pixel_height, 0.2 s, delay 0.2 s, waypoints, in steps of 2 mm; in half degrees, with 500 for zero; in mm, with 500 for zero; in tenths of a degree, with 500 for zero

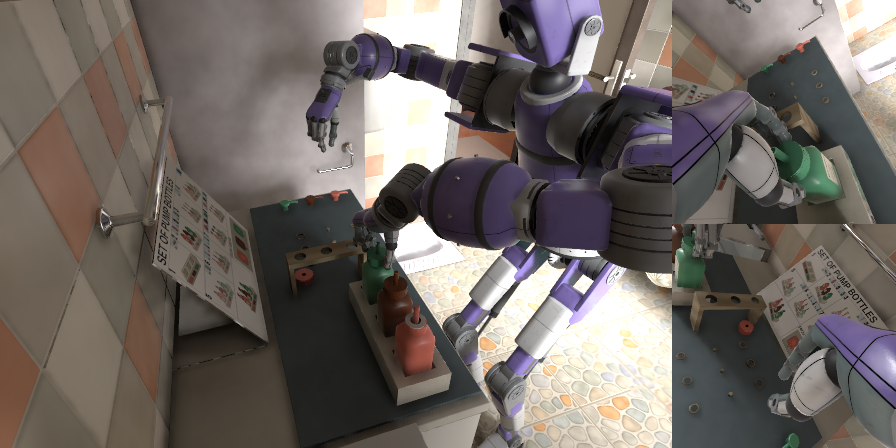R -44 431 973, 0 100 0, -55 0 -83, 10, tips 15 29 124, 15 65 125, 6 43 74, -10 40 65. L 57 510 619, 0 100 -1, 47 -1 -88, 51, tips 15 -14 124, 24 -80 126, 6 -80 125, -10 -41 65. Base. Camera 1497, -3 57 82, 100 5 0

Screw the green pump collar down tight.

R327144533500500500501t500499500i500501501m500500500r500500500 L377253493500467500499t500500500i500500500m500499500r500500501 B501500500
